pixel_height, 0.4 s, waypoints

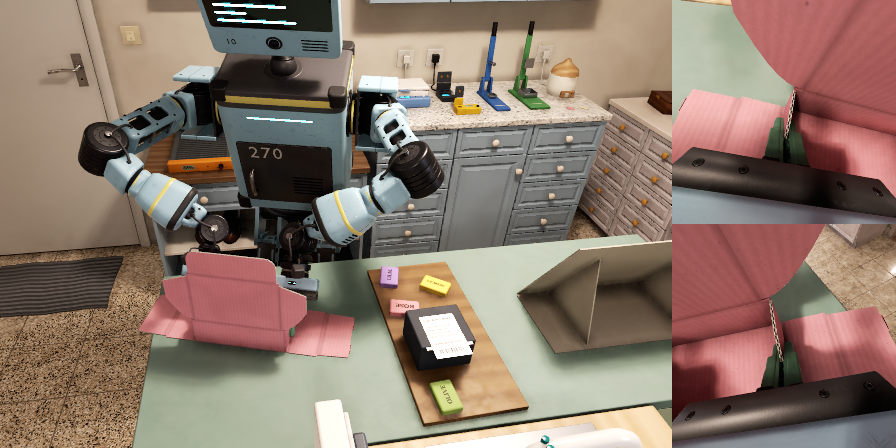R -297 850 823, -9 75 -66, -99 0 13, 2. L -92 843 781, -9 74 -67, -99 -1 12, 4. Base. Camera 870, 1 57 82, 100 -2 0

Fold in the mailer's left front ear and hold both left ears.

R201319011502499500514 L288332019498501500499 B500500500
